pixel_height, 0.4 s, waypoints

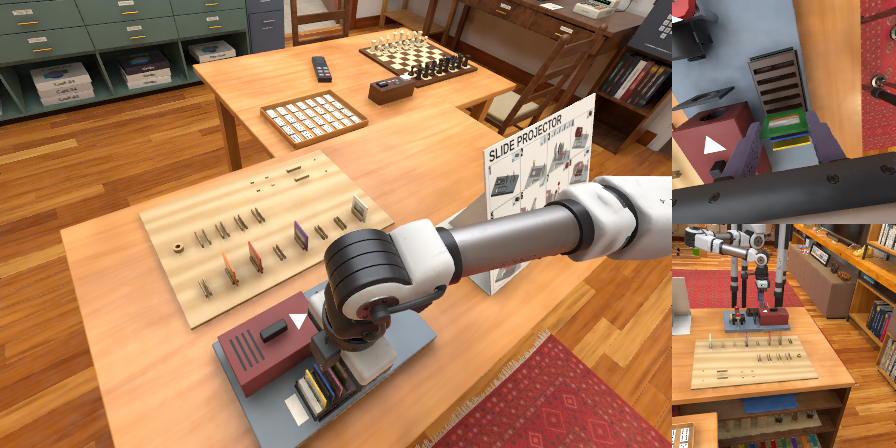R 49 474 165, 0 100 0, 57 0 -82, 49. Base. Camera 578, 7 75 66, 100 -9 0

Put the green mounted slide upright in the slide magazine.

R340363098500500500495 B500500500
